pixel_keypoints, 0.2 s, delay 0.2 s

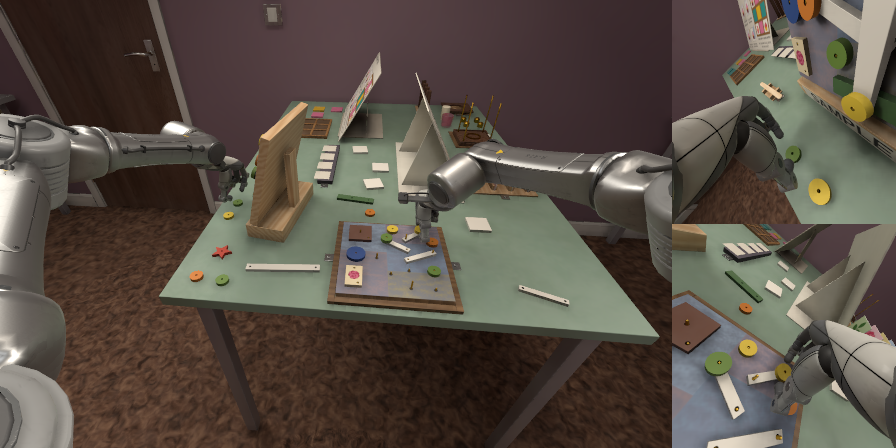R 208 17 790, 0 79 62, 9 -61 78, 21, tips 15 25 122, 17 77 124, 7 47 79, -11 44 70. L -288 -84 921, 0 79 61, -39 56 -73, 22, tips 15 -24 122, 17 -78 123, 7 -47 80, -11 -43 71. Base. Head 23 37. Camera 527, 0 -79 -61

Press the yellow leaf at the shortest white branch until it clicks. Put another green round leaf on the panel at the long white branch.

R592442492584514489582496497t500500500i500500500m500500501r500500502 L391399500397460503403451497t500500500m500500500r500500500 B500500500 E500500
